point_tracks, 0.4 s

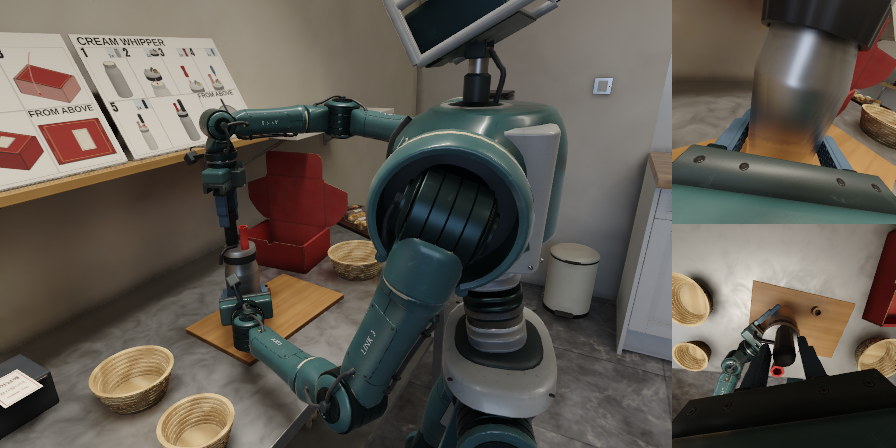R -241 -13 989, 3 93 36, 20 -35 91, 38. L -220 162 1057, -24 -24 94, 97 -12 22, 77. Base. Camera 598, -3 -94 -35
0: (221.5, 164.9, 0.947)
1: (222.5, 221.6, 0.963)
2: (233.2, 212.9, 1.015)
10: (245.9, 311.9, 0.944)
11: (263.8, 287.4, 1.067)
12: (222.8, 293.6, 1.046)
base: (0.000, 0.000, 0.000)

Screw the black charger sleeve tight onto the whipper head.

0: (221.7, 164.5, 0.946)
1: (231.3, 218.9, 0.975)
2: (225.3, 214.7, 1.003)
10: (245.8, 311.6, 0.943)
11: (260.9, 287.3, 1.065)
12: (225.7, 292.8, 1.047)
